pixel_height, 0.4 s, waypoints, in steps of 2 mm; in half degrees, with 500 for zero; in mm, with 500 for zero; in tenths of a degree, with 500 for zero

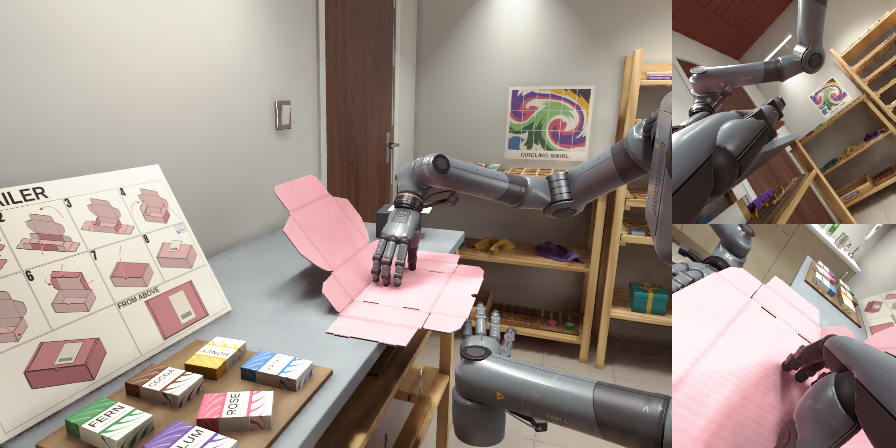R 139 364 1041, -3 100 -3, -48 -4 -88, 96, tips 17 -13 122, 29 106 123, 6 107 125, -18 107 121. L 271 482 854, 20 62 76, -14 78 -60, 27, tips 58 -103 74, 33 -140 100, 6 -153 101, -22 -144 97. Base. Camera 1240, 0 24 97, 100 1 0

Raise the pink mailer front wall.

R402276433501500498500t501503501i500500500m500502501r500500500 L479334407494500502501i501498497m500500500r500499499 B500500500
